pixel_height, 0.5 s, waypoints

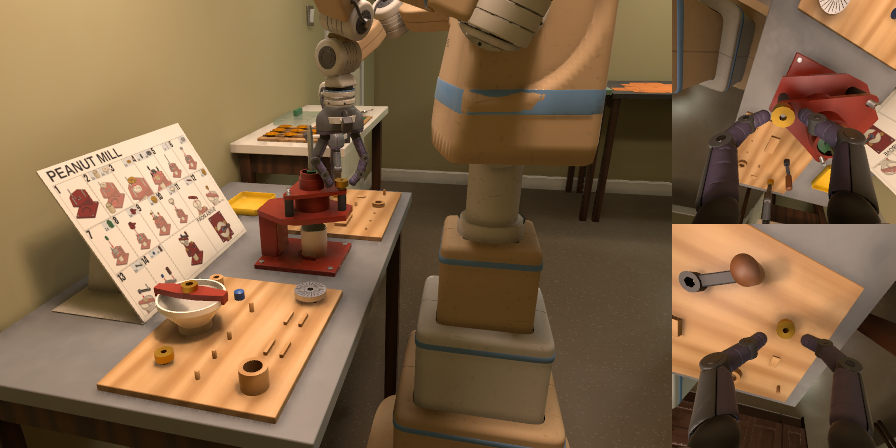R -9 412 1380, -1 100 0, -12 0 99, 39, tips 0 -28 146, 0 28 147. L 4 295 985, 0 100 0, -98 0 -21, 32, tips 0 25 146, 0 -24 147. Base. Camera 478, -1 37 93, 100 2 0

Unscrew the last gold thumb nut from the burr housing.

R335178065500500500501t500500500i500501500 L340178183500628500501t500499500i500500500 B500500500
